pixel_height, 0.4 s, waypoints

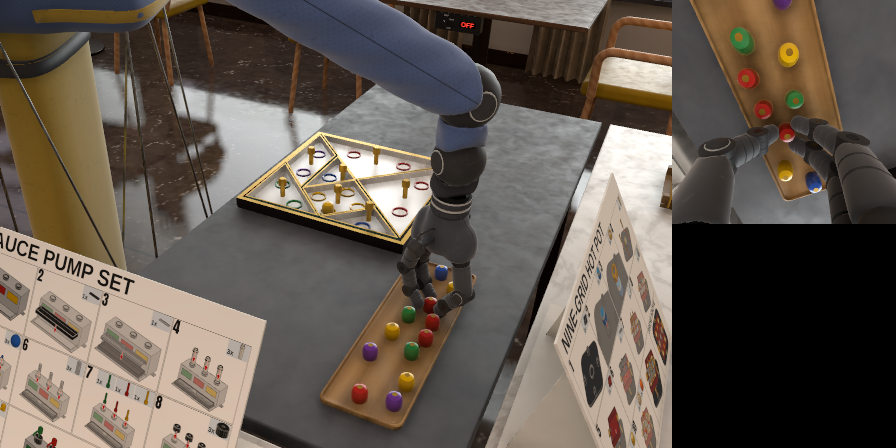R 176 707 894, -4 100 4, -67 -5 74, 13, tips 0 -18 177, 15 18 178, -15 17 178. Base. Camera 737, 1 53 85, 100 -2 0

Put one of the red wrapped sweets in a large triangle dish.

R434287053501500500487t500506498i500496499m500495498 B500500500
